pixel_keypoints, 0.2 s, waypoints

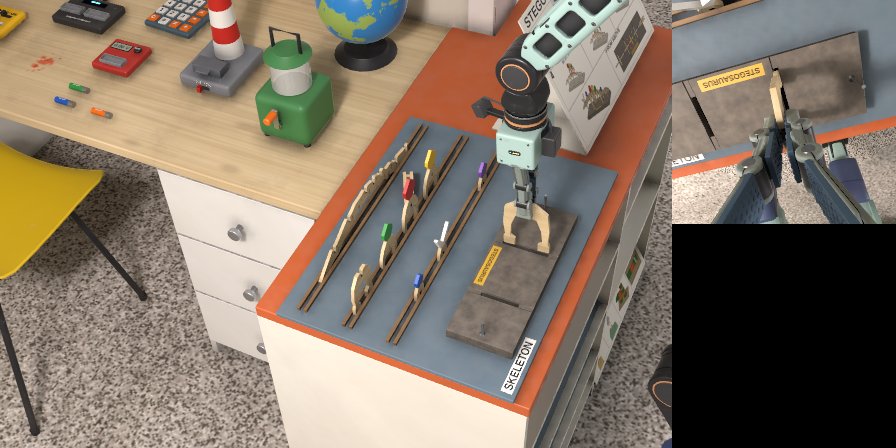R 309 -31 1560, 15 70 70, 46 -68 57, 5. Base. Camera 1277, -9 -68 -73

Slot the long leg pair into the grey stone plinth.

R686390504685480504690467502 B500500500
